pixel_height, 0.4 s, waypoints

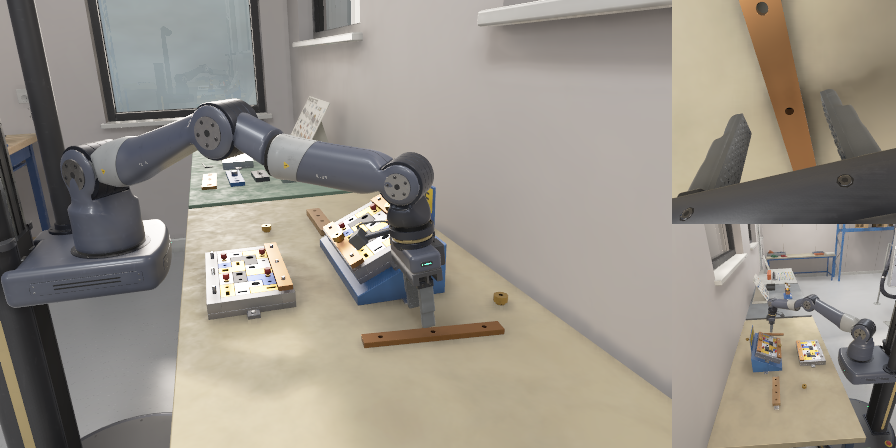R 126 402 736, 12 99 2, -19 1 98, 58. Base. Camera 457, -1 32 95, 100 3 0

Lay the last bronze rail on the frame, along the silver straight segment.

R420315043500507500500 B500500500
